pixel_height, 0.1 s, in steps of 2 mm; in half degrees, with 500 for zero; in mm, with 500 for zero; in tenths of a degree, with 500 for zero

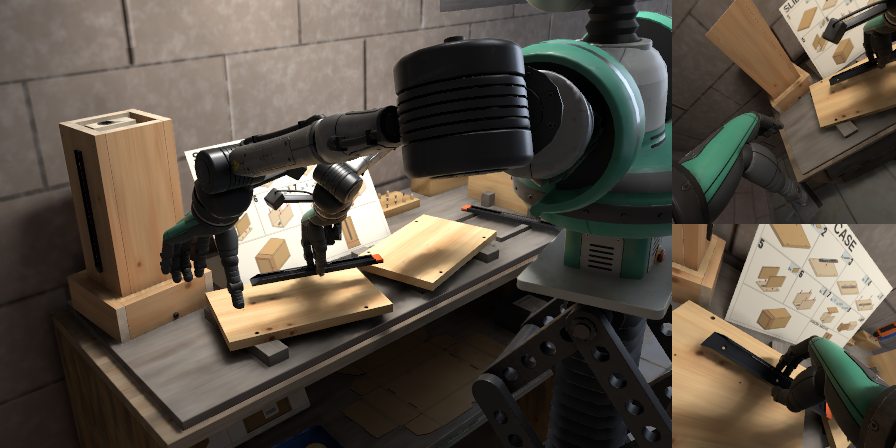R -48 525 1079, 1 100 0, -29 1 96, 23, tips 15 27 124, 24 65 126, 6 65 125, -10 43 56, -22 42 51. L -176 414 792, 1 100 0, 64 -1 -77, 96, tips 15 12 123, 21 -106 124, 4 -106 125, -13 -107 122, -28 -104 102. Base. Camera 1454, -1 38 92, 100 3 0

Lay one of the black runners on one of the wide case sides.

R300273461500491501485t501510498i499494498m500495498r500500500l500500500 L215284520 B500500500
